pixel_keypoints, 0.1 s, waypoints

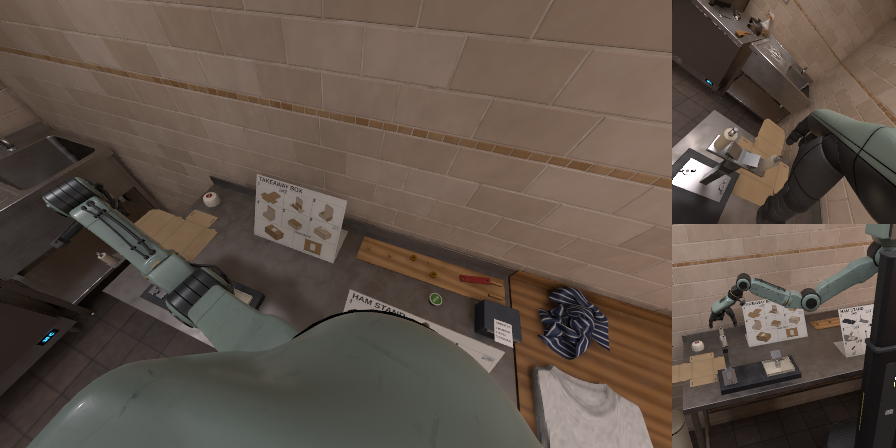R -654 15 703, 5 46 88, -87 -42 27, 73, tips 20 -7 149, 20 117 149, 8 53 90, -13 49 80. Base. Head 24 53. Camera 913, 0 -60 -80

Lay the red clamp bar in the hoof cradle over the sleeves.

R259476498307514500290497497t500508500i500493500m500499500r500500499 B500500500 E497500
